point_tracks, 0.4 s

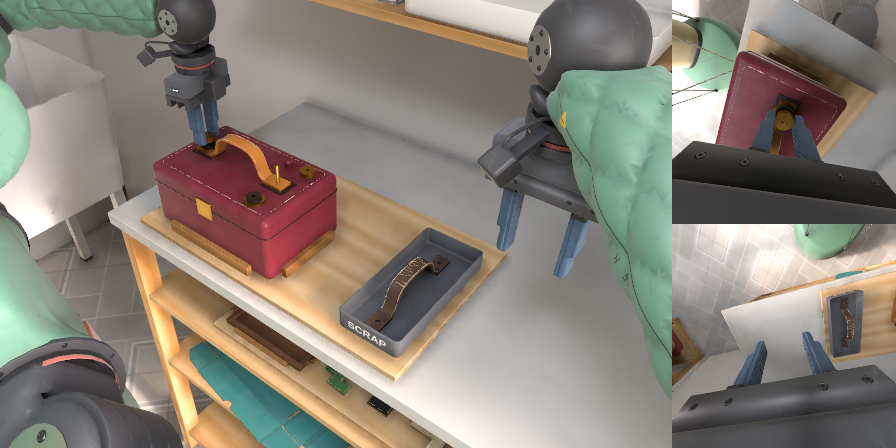R 196 25 598, 1 78 63, -77 -40 50, 50. L -226 -158 1056, 1 78 63, 47 -56 69, 25. Camera 708, -1 -78 -63
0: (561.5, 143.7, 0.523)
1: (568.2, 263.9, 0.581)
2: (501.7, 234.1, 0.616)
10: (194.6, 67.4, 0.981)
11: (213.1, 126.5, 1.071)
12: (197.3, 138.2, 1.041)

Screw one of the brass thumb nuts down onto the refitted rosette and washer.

0: (561.3, 143.6, 0.523)
1: (568.0, 263.8, 0.581)
2: (501.5, 234.0, 0.616)
10: (195.2, 68.6, 0.982)
11: (211.5, 132.6, 1.059)
12: (199.9, 133.8, 1.056)
